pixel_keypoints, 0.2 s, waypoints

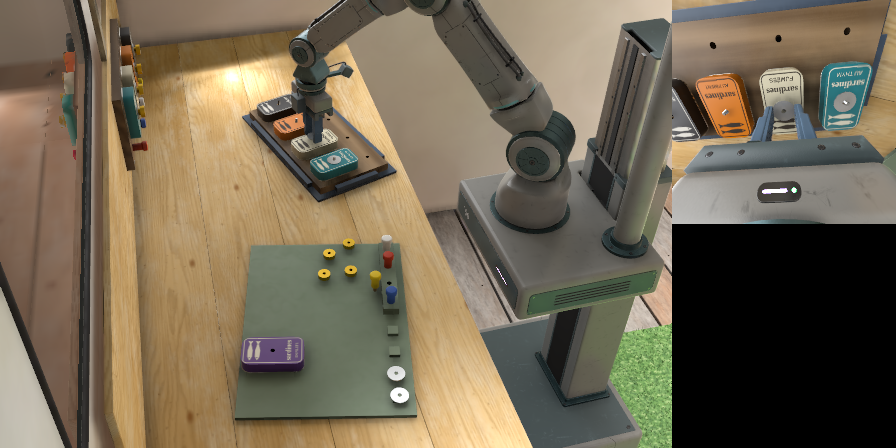R -53 -210 1908, 1 75 66, 51 56 -65, 29. Base. Camera 1174, -1 -75 -66

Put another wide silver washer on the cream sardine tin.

R475304503472362502481375504 B500500499
